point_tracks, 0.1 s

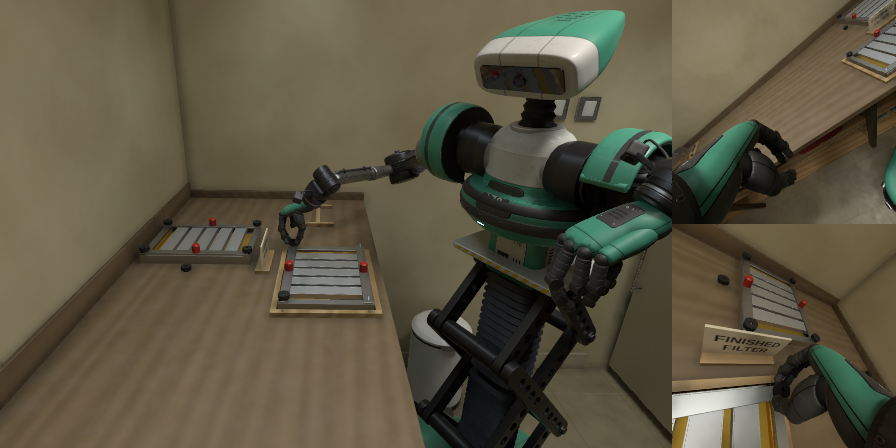R -127 47 1250, -3 93 36, -84 -22 49, 18, tips 14 29 124, 24 59 125, 6 65 125, -10 43 56, -22 42 51. L 310 94 552, -1 92 38, 100 0 5, 16, tips 15 -31 125, 23 -61 126, 7 -62 126, -10 -40 66, -21 -39 59. Base. Camera 573, 3 -93 -38
0: (291.1, 199.8, 1.207)
1: (296.4, 240.6, 1.241)
2: (286.1, 237.5, 1.259)
3: (0.014, 0.029, 0.124)
4: (0.024, 0.059, 0.125)
5: (0.006, 0.065, 0.125)
6: (-0.010, 0.043, 0.056)
7: (-0.022, 0.042, 0.051)
10: (600.6, 208.8, 0.506)
11: (590.5, 296.1, 0.553)
12: (563.5, 296.4, 0.551)
13: (0.015, -0.031, 0.125)
14: (0.023, -0.061, 0.126)
15: (0.007, -0.062, 0.126)
16: (-0.010, -0.040, 0.066)
17: (-0.021, -0.039, 0.059)
base: (0.000, 0.000, 0.000)

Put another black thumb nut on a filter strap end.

0: (290.4, 199.3, 1.206)
1: (292.4, 239.9, 1.242)
2: (288.9, 237.1, 1.260)
3: (0.016, 0.045, 0.120)
4: (0.023, 0.053, 0.123)
5: (0.006, 0.056, 0.121)
6: (-0.011, 0.042, 0.056)
7: (-0.021, 0.041, 0.052)
10: (600.8, 209.2, 0.505)
11: (590.7, 296.6, 0.552)
12: (563.6, 296.9, 0.550)
17: (-0.021, -0.039, 0.058)
base: (0.000, 0.000, 0.001)
